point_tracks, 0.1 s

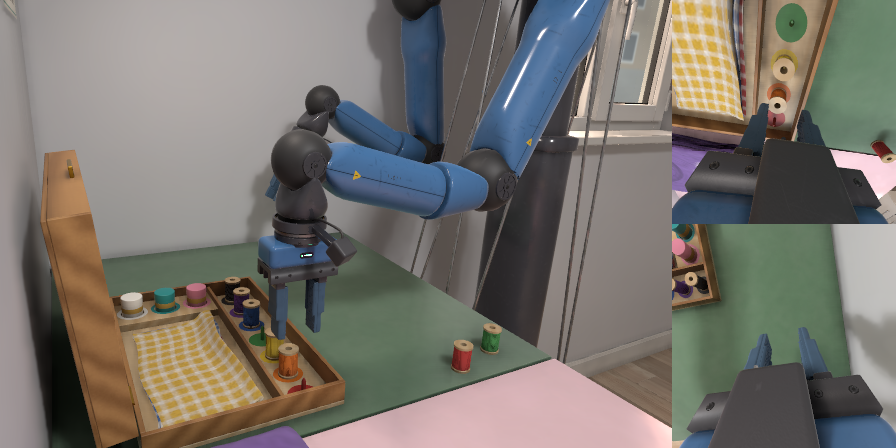R -128 -61 1105, -45 89 4, -47 -27 84, 38. L -54 135 689, -5 96 28, 88 -9 46, 40. Base. Camera 410, 5 -96 -29
0: (300.5, 145.2, 1.100)
1: (281.1, 197.9, 1.081)
2: (271.2, 191.8, 1.130)
10: (298.3, 238.4, 0.655)
11: (315.4, 318.5, 0.703)
12: (274.6, 326.5, 0.675)
base: (0.000, 0.000, 0.000)

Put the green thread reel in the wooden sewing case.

0: (300.4, 145.2, 1.100)
1: (281.0, 197.9, 1.081)
2: (271.1, 191.8, 1.130)
10: (300.9, 238.0, 0.657)
11: (318.2, 317.7, 0.705)
12: (277.6, 325.8, 0.677)
